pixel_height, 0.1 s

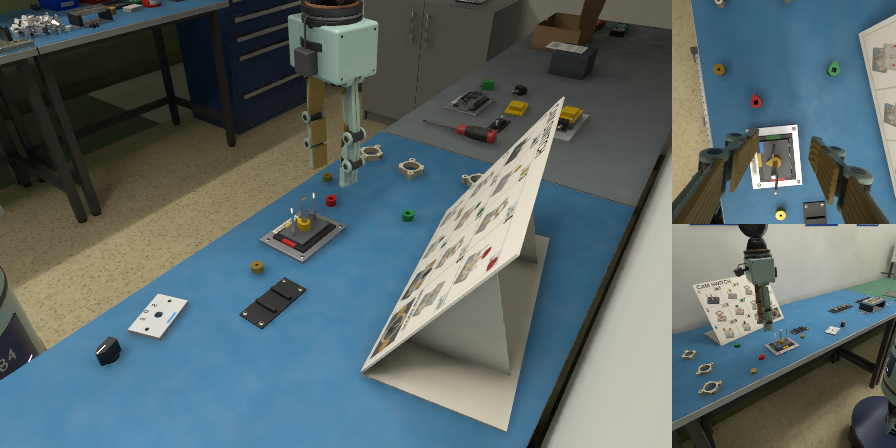R -8 418 749, 0 100 -1, 64 0 -77, 70. Base. Camera 553, 0 59 81, 100 1 0

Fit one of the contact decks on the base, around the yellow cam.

R361162119500525499500 B500500500
